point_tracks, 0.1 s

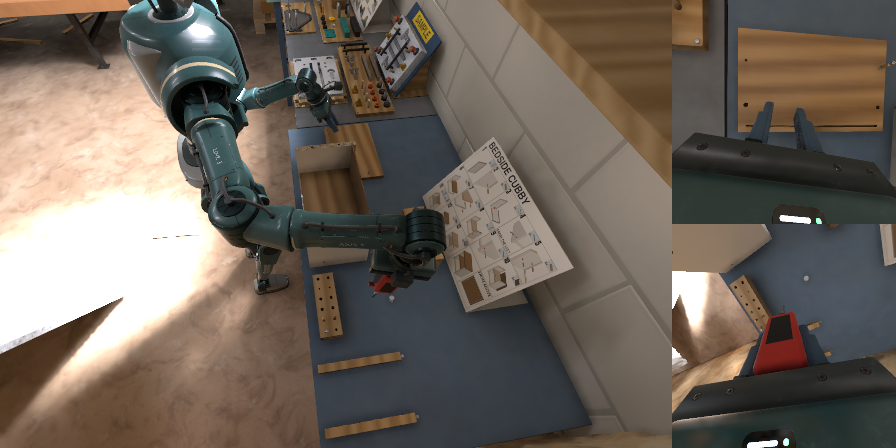R 110 114 654, -12 48 87, 99 15 5, 42. L -3 -378 1192, 46 48 74, -3 85 -53, 30. Base. Camera 1712, 1 -53 -85
0: (405.2, 255.1, 0.550)
1: (373.0, 275.3, 0.653)
2: (401.8, 279.4, 0.656)
10: (318.6, 100.2, 1.102)
11: (334.0, 129.0, 1.178)
12: (334.4, 120.2, 1.205)
base: (0.000, 0.000, 0.000)

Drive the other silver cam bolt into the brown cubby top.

0: (388.9, 279.2, 0.530)
1: (360.7, 294.3, 0.634)
2: (379.8, 297.2, 0.638)
10: (318.5, 100.2, 1.102)
11: (334.0, 129.0, 1.178)
12: (334.4, 120.1, 1.205)
